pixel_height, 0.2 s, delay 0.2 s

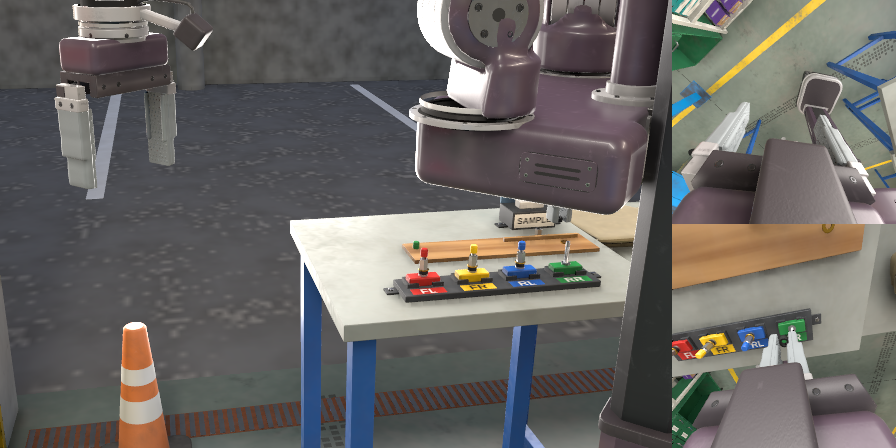R 404 445 1352, -1 100 2, 98 1 21, 14. L -207 205 767, 0 100 0, 53 0 85, 94. Base. Camera 562, 0 33 94, 100 -1 0

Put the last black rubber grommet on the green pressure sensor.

R570219112499500499499 L123162357 B500500500
